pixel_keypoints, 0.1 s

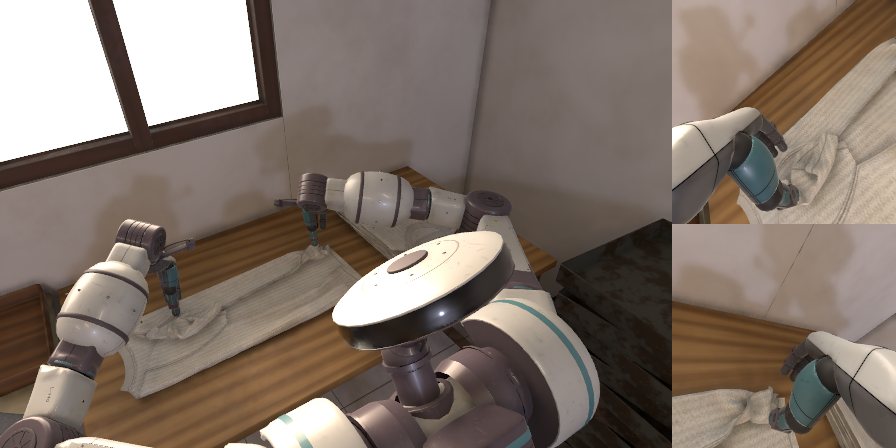R -61 25 1463, 3 80 60, 10 -60 79, 60, tips 21 18 153, 30 98 155, 6 98 155. L -420 202 1232, 13 93 35, 34 29 -89, 61, tips 22 -17 153, 30 -98 154, 5 -98 155. Base. Camera 962, -3 -81 -58

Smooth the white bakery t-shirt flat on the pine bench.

R472463499473524500479497503t500500500m500500500 L327552505340624501338603507t500500500i500499500m500500500
